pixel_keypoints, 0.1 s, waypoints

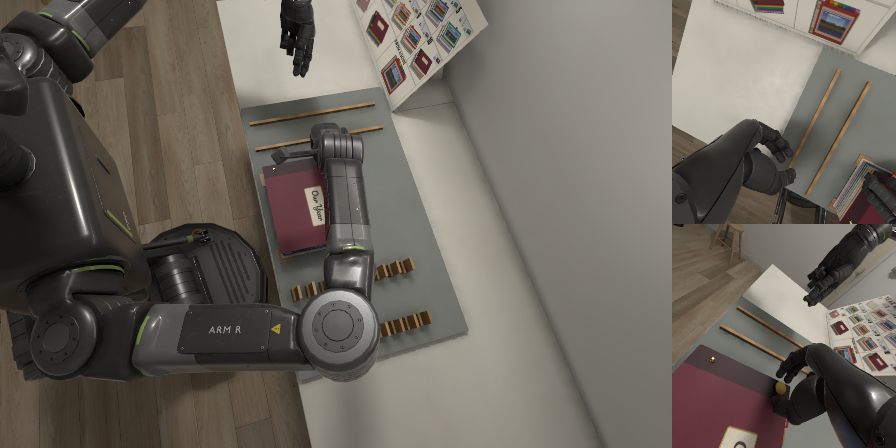R -38 -152 800, -9 33 94, -12 -94 31, 27, tips 15 26 124, 24 67 125, 6 68 125, -10 40 66, -22 39 59. L -87 -356 795, -21 90 39, -9 38 -92, 15, tips 15 -32 125, 24 -62 126, 6 -62 126, -10 -41 66, -21 -40 59. Base. Camera 1592, 9 -32 -94

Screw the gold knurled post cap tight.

R485356501489414503476389498t499500500i500500500m500500500r500500500l500500500 L471181500460269504463269496t500500500i500501500m500500500r500500499l500500499 B500500500
